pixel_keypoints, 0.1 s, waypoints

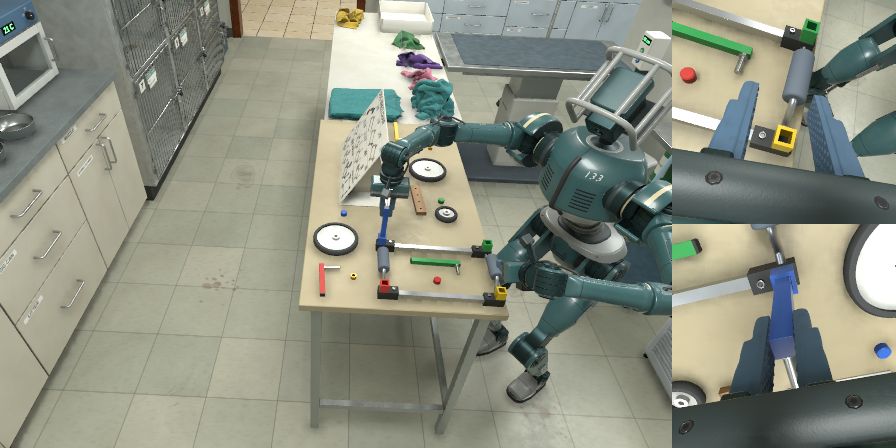R 153 -37 1426, -4 75 66, -100 -7 1, 15. L 458 106 1234, -6 -11 99, 100 0 6, 38. Base. Camera 1882, 4 -75 -66

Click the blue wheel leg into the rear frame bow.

R553437504551484504545483504 L692572500681558500660558500 B500500500
